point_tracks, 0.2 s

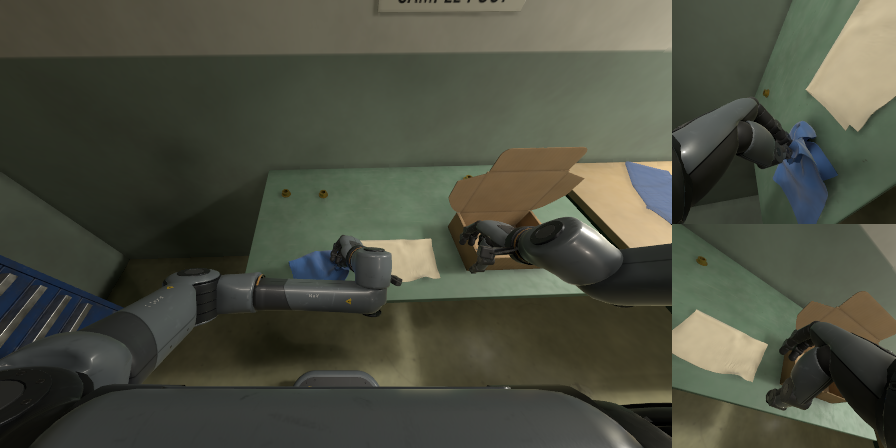R 321 71 532, -2 62 78, 16 -77 61, 60, tips 17 9 123, 27 85 125, 6 86 124, -16 85 121. L 17 112 670, -42 53 74, -6 79 -61, 0, tips 15 -40 123, 24 -50 125, 6 -46 124, -13 -47 121. Base. Head 0 52. Camera 684, 0 -61 -79
0: (500.3, 221.5, 0.438)
1: (473.9, 268.1, 0.507)
2: (466.9, 239.3, 0.556)
3: (0.017, 0.009, 0.123)
4: (0.027, 0.085, 0.125)
5: (0.006, 0.086, 0.124)
6: (-0.016, 0.085, 0.121)
10: (360.9, 241.4, 0.582)
11: (340.6, 263.3, 0.664)
12: (340.9, 257.3, 0.677)
13: (0.015, -0.040, 0.123)
14: (0.024, -0.050, 0.125)
15: (0.006, -0.046, 0.124)
16: (-0.013, -0.047, 0.121)
base: (0.000, 0.000, 0.000)
head: (0.001, 0.909)

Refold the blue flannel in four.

0: (500.3, 221.5, 0.438)
1: (473.9, 268.1, 0.507)
2: (466.9, 239.4, 0.556)
10: (359.5, 238.5, 0.574)
11: (339.5, 261.0, 0.657)
12: (339.9, 255.0, 0.669)
13: (0.022, -0.074, 0.106)
14: (0.022, -0.028, 0.114)
15: (0.006, -0.037, 0.119)
16: (-0.013, -0.048, 0.121)
